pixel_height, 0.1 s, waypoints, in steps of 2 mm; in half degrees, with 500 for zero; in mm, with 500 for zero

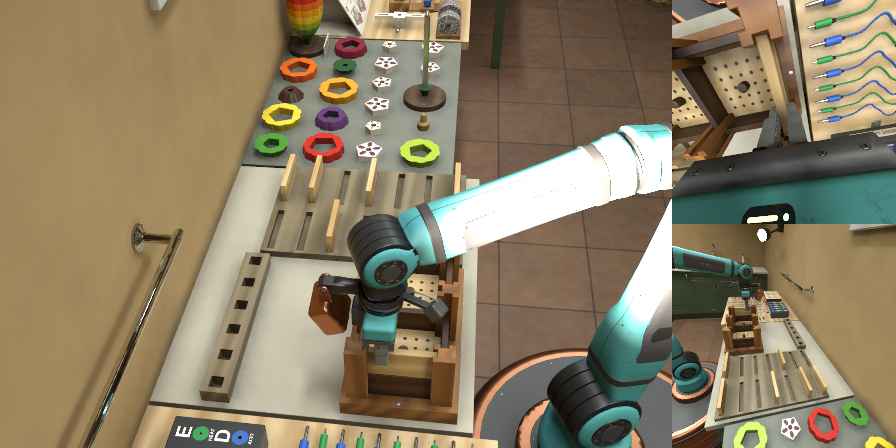R 28 994 806, 0 100 0, -15 0 -99, 11. Camera 1928, -3 66 75, 100 5 0

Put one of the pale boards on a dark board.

R381352467500500499523
